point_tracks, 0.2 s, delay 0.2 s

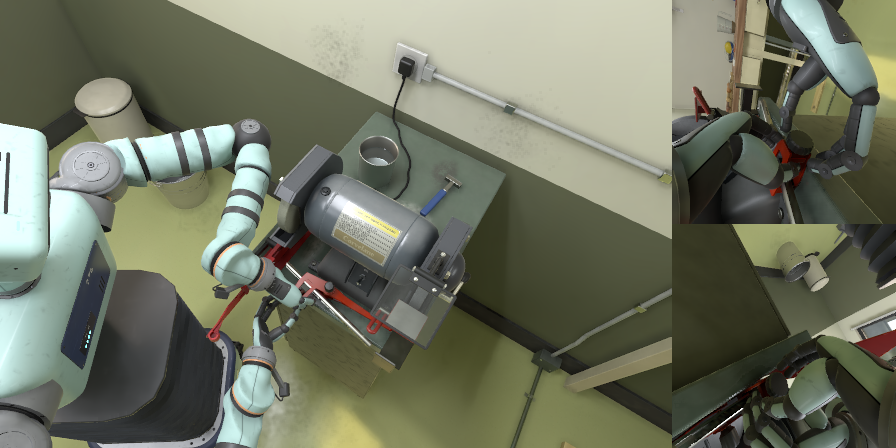R -100 171 867, 68 -65 34, -68 -40 61, 38, tips 12 14 104, 18 64 106, 3 64 105. L -76 149 875, 29 11 95, -78 -55 30, 10, tips 13 -29 102, 17 -50 103, 4 -53 104. Camera 842, 3 -52 -85
0: (245.2, 345.9, 0.826)
1: (296.5, 310.8, 0.849)
2: (279.9, 296.6, 0.884)
3: (0.012, 0.014, 0.104)
4: (0.018, 0.064, 0.106)
5: (0.003, 0.064, 0.105)
10: (275.7, 295.9, 0.760)
11: (294.3, 288.3, 0.879)
12: (304.8, 296.8, 0.870)
13: (0.013, -0.029, 0.102)
14: (0.017, -0.050, 0.103)
15: (0.004, -0.053, 0.104)

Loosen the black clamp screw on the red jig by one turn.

0: (245.4, 345.8, 0.828)
1: (297.0, 313.1, 0.872)
2: (278.7, 293.3, 0.863)
3: (0.012, 0.013, 0.104)
5: (0.003, 0.065, 0.105)
10: (276.5, 296.0, 0.763)
11: (296.3, 289.7, 0.880)
12: (303.3, 295.3, 0.874)
13: (0.013, -0.048, 0.096)
14: (0.017, -0.039, 0.099)
15: (0.004, -0.044, 0.100)
